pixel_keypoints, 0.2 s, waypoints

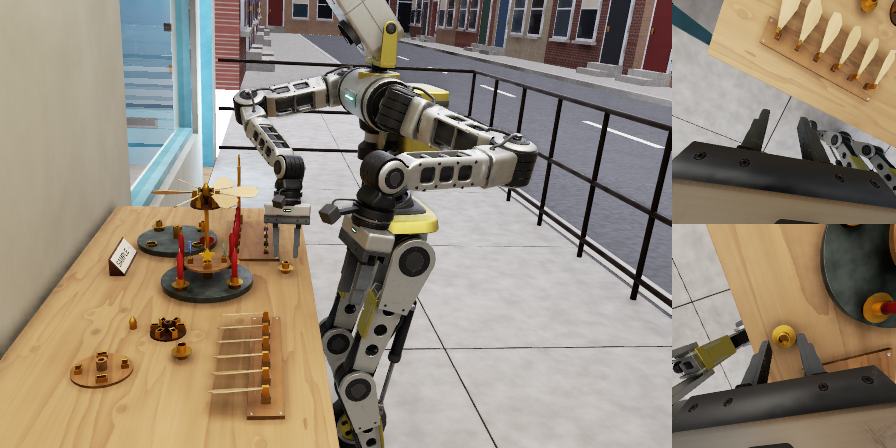R -123 70 1493, -5 99 12, -100 -4 -6, 36. L 25 113 1022, -25 94 25, -33 -33 88, 40. Base. Camera 610, 5 -94 -33

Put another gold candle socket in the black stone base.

R451471501 L532499500 B500500500
